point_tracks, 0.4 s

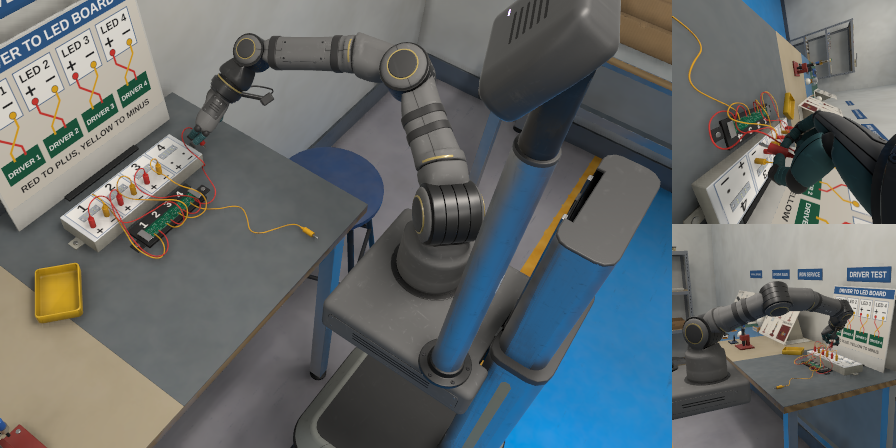R -287 -173 1375, -54 41 74, -35 69 -63, 2, tips 15 28 90, 16 47 91, 5 37 53. Base. Camera 1117, 7 -62 -78
0: (218.4, 106.9, 1.286)
1: (197.1, 135.1, 1.382)
2: (191.9, 141.7, 1.368)
3: (0.015, 0.028, 0.090)
4: (0.016, 0.047, 0.091)
5: (0.005, 0.037, 0.053)
base: (0.000, 0.000, 0.000)

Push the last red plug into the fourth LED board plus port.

0: (204.1, 124.0, 1.342)
1: (167.7, 138.7, 1.417)
2: (163.5, 144.6, 1.404)
3: (0.016, 0.033, 0.088)
4: (0.017, 0.042, 0.088)
5: (0.005, 0.038, 0.053)
